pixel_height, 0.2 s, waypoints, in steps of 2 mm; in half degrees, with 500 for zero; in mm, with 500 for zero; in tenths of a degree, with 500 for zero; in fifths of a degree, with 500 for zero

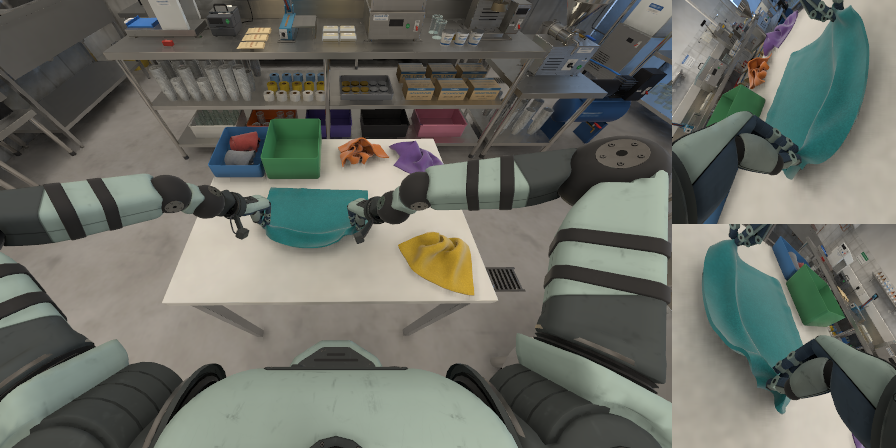R 58 542 361, 0 100 0, -53 0 85, 2, tips 13 28 105, 18 43 106, 4 42 105, -10 38 103. L -205 542 372, 0 100 0, -58 0 -81, 0, tips 13 -29 105, 18 -41 105, 3 -42 105, -10 -38 102. Base. Head 0 56. Camera 1411, 0 83 56, 100 0 0

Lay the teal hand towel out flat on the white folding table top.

R355217441501507500498t505541476i496476486m500490494r501495497 L265214440500493501500t506460476i497523488m501512493r500499500 B500500500
